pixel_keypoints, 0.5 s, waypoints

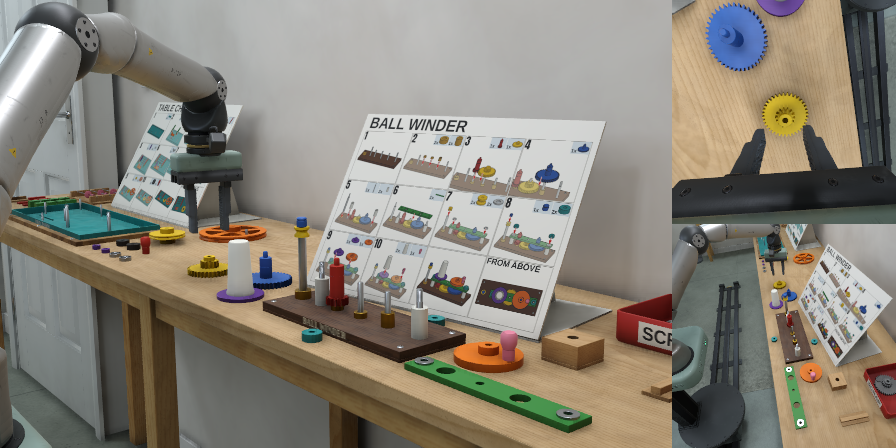R -214 1 1414, 2 98 18, -89 9 -44, 44. Base. Camera 328, -1 -98 -17

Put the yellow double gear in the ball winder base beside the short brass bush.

R371446507391546508356554505 B500500500
